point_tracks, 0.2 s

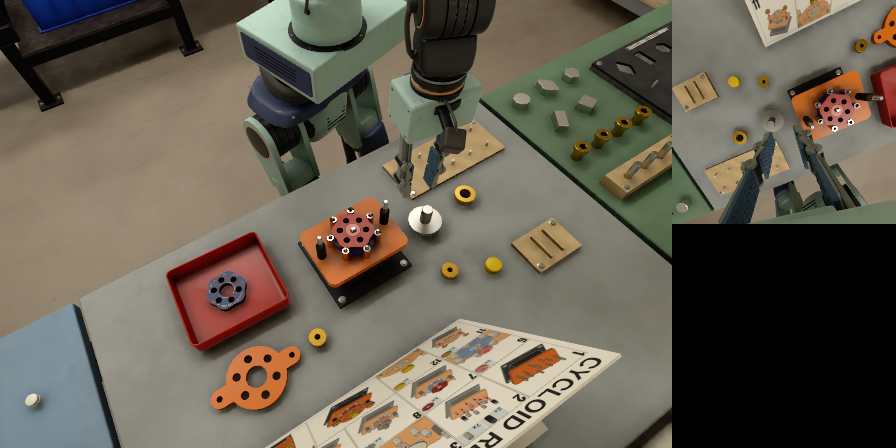R 127 -70 655, 4 54 84, -92 34 -17, 34. Base. Camera 682, -4 -53 -85
0: (428.3, 120.1, 0.554)
1: (432.7, 172.2, 0.660)
2: (401.4, 183.6, 0.650)
base: (0.000, 0.000, 0.000)

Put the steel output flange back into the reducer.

0: (441.9, 131.4, 0.583)
1: (443.6, 177.8, 0.690)
2: (415.9, 191.7, 0.678)
